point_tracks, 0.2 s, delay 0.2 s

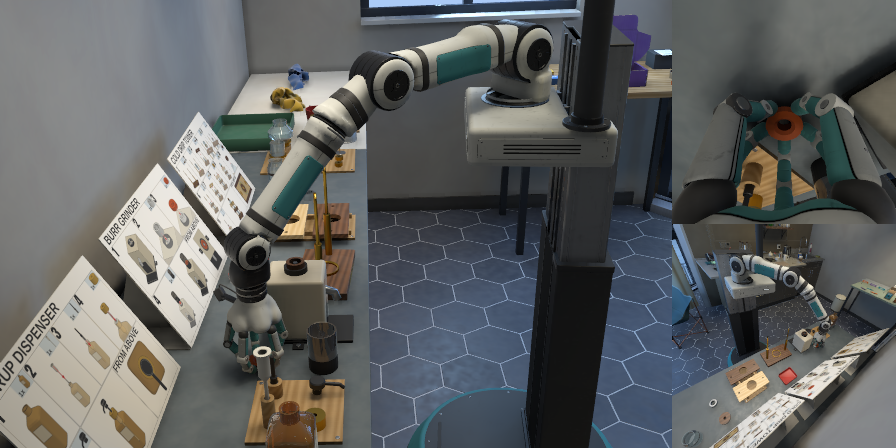R -155 272 1423, 4 90 43, 100 0 -8, 39, tips 0 -26 147, 26 -9 146, 16 22 146, -16 23 146, -25 -8 146. Base. Camera 864, -4 -90 -43
0: (252.4, 307.3, 1.372)
1: (243.4, 358.0, 1.425)
2: (272.2, 358.3, 1.420)
3: (0.000, -0.026, 0.147)
4: (0.026, -0.009, 0.146)
5: (0.016, 0.022, 0.146)
6: (-0.016, 0.023, 0.146)
7: (-0.025, -0.008, 0.146)
base: (0.000, 0.000, 0.000)

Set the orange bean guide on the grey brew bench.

0: (252.4, 307.3, 1.372)
1: (241.8, 358.0, 1.426)
2: (273.5, 358.4, 1.420)
3: (0.000, -0.030, 0.147)
4: (0.030, -0.010, 0.147)
5: (0.019, 0.025, 0.147)
6: (-0.018, 0.025, 0.147)
7: (-0.029, -0.010, 0.146)
